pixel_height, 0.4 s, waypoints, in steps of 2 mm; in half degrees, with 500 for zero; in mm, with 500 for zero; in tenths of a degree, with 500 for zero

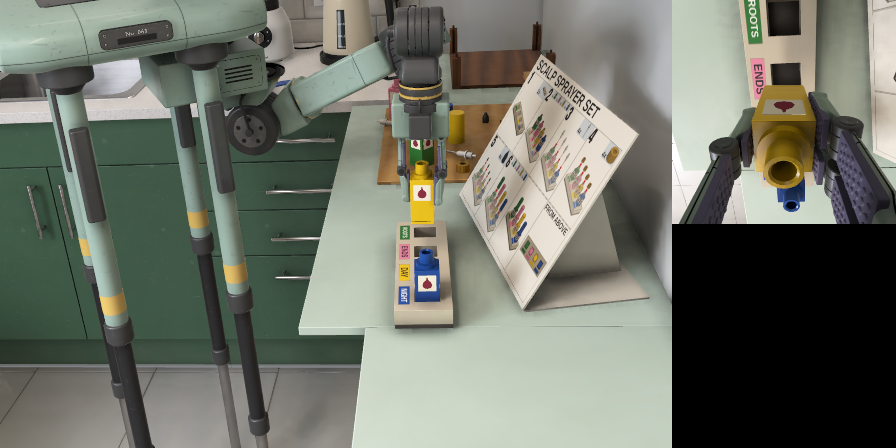R 98 537 1195, 0 100 1, 99 1 -13, 35. Base. Camera 1585, -3 44 90, 100 7 0

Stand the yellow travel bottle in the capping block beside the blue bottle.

R425229503499495499465 B500500500
